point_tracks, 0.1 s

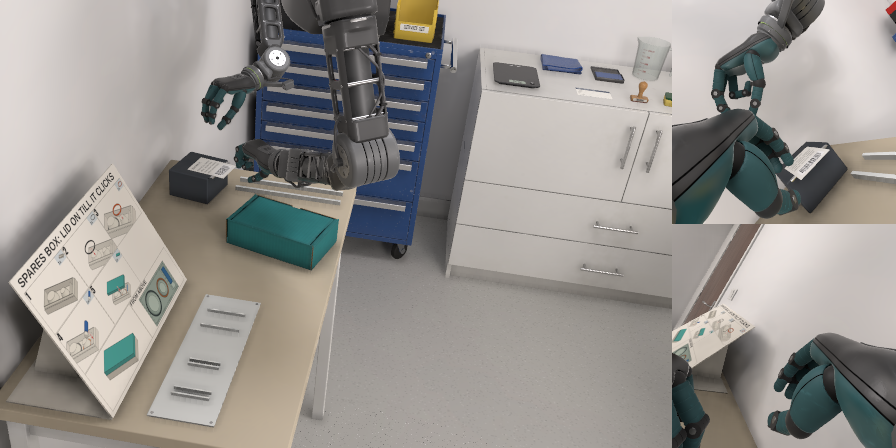R -288 -247 1873, -43 90 -1, -54 -26 -80, 23, tips 15 27 125, 24 66 125, 6 66 125, -10 40 66. L -215 -129 1893, -51 47 72, 52 84 -17, 29, tips 15 -25 124, 24 -69 126, 6 -69 125, -10 -40 66. Base. Camera 1017, 9 -85 -52
0: (236.5, 74.9, 1.873)
1: (220.9, 123.4, 1.890)
2: (209.0, 116.8, 1.855)
3: (0.015, 0.027, 0.125)
4: (0.024, 0.066, 0.125)
5: (0.006, 0.066, 0.125)
6: (-0.010, 0.040, 0.066)
10: (268.4, 143.2, 1.806)
11: (251.3, 178.2, 1.889)
12: (241.2, 161.6, 1.897)
13: (0.015, -0.025, 0.124)
14: (0.024, -0.069, 0.126)
15: (0.006, -0.069, 0.125)
16: (-0.010, -0.040, 0.066)
base: (0.000, 0.000, 0.000)

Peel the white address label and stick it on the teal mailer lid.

0: (236.6, 74.9, 1.873)
1: (221.0, 123.4, 1.890)
2: (209.1, 116.7, 1.855)
5: (0.006, 0.066, 0.126)
6: (-0.010, 0.040, 0.067)
10: (270.0, 142.4, 1.834)
11: (249.9, 176.2, 1.913)
12: (238.2, 160.0, 1.915)
15: (0.006, -0.068, 0.125)
